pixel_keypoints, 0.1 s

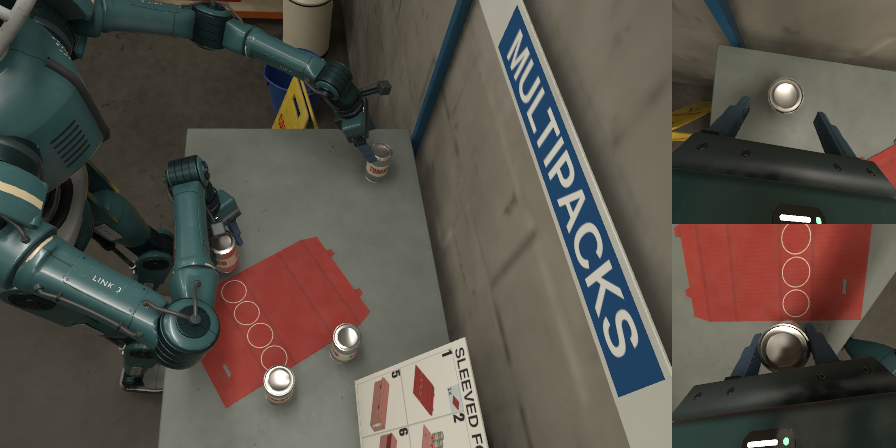R -231 53 1060, 16 68 72, -71 59 -39, 57. L 83 -196 1213, 42 48 77, -3 86 -51, 89. Base. Camera 1878, 9 -51 -86

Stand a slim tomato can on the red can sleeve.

R373501482404550479377575485 L514327500
